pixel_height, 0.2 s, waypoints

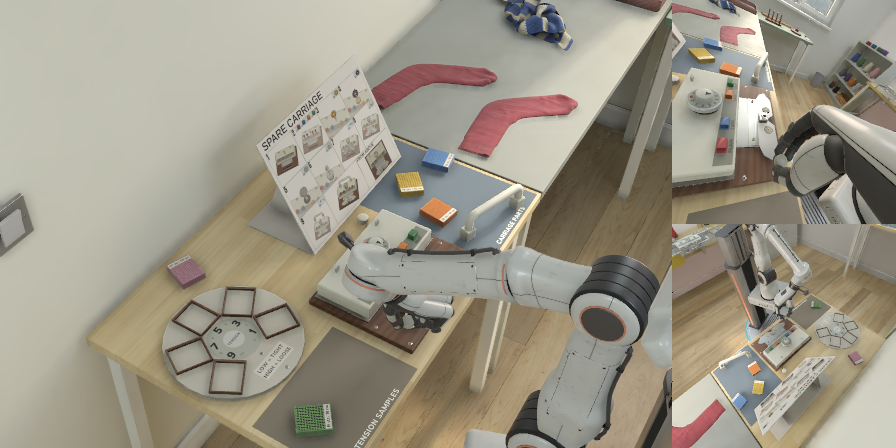R 157 1319 1088, -10 99 12, 89 4 45, 17, tips 22 49 175, 33 87 177, 9 88 177, -15 61 80, -31 59 72. Base. Camera 1391, 1 70 72, 100 -1 0

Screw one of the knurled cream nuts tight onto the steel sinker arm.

R406314073503482498485t500507498i499496499m500496499r500501500l501499501 B500500500
